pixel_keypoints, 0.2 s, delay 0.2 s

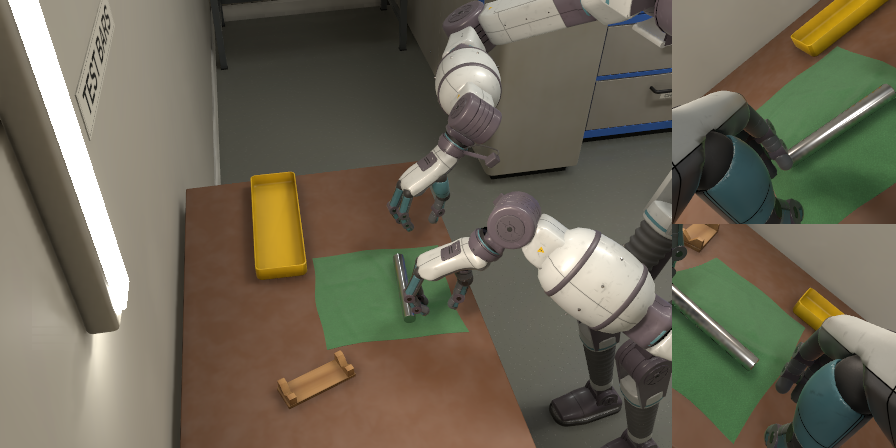R 186 -11 1557, 4 76 65, -96 20 -18, 36, tips 21 29 153, 30 86 154, 6 86 154. L 199 150 1382, 4 76 65, 100 -3 -3, 36, tips 21 -30 153, 30 -86 155, 6 -86 154. Base. Camera 1897, -4 -76 -65

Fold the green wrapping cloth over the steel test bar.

R586441489594502489573510489t500500500i500500500m500501500 L617564481629631482596631483t500501500i500500500m500500500 B500500500
